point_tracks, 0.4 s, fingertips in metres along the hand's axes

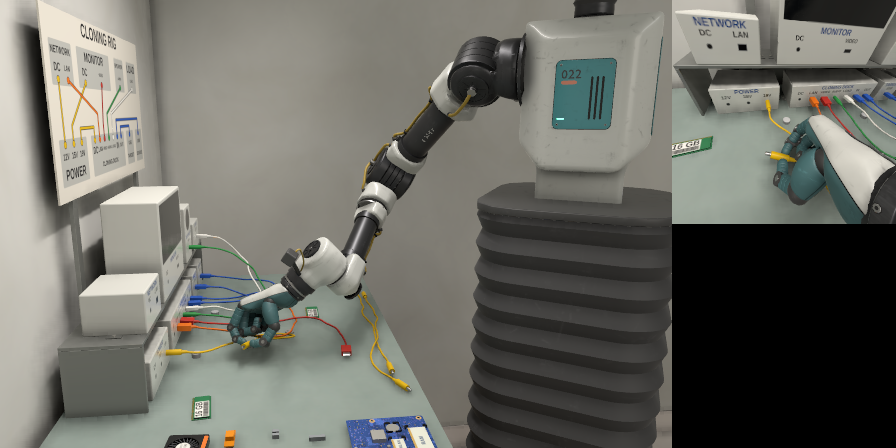R -170 237 1017, -22 94 -28, -92 -10 39, 1, tips 18 34 107, 19 55 108, 7 45 62, -10 43 56, -22 42 51. Base. Camera 470, 0 -98 -21
0: (261.9, 286.7, 1.050)
1: (250.1, 349.1, 1.013)
2: (240.8, 347.0, 1.021)
3 thumb: (0.018, 0.034, 0.107)
4 index: (0.019, 0.055, 0.108)
5 middle: (0.007, 0.045, 0.062)
6 ring: (-0.010, 0.043, 0.056)
7 little: (-0.022, 0.042, 0.051)
base: (0.000, 0.000, 0.000)

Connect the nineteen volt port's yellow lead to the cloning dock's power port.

0: (263.3, 279.3, 1.052)
1: (241.7, 339.0, 1.026)
2: (235.0, 335.5, 1.038)
3 thumb: (0.018, 0.040, 0.103)
4 index: (0.020, 0.049, 0.105)
5 middle: (0.007, 0.045, 0.063)
